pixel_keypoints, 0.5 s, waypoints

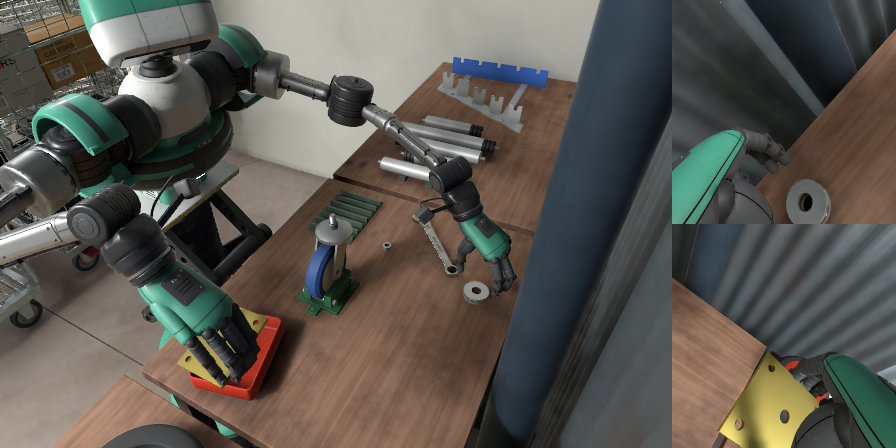R -149 158 629, 6 76 65, 86 30 -42, 69, tips 15 4 125, 21 91 125, 4 86 126, -13 93 122, -28 88 110. L 288 108 966, 5 76 65, -69 -44 57, 72, tips 15 -3 125, 24 -90 126, 6 -90 126, -10 -40 66, -21 -39 59. Base. Camera 772, -6 -76 -64

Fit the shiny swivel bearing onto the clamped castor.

R364584499365661495407695505t501525498i499485500m500499500r500496500l500502499 L649524513622573510658605514t500499500i500501500m500501500r500500500l499500499 B500500500
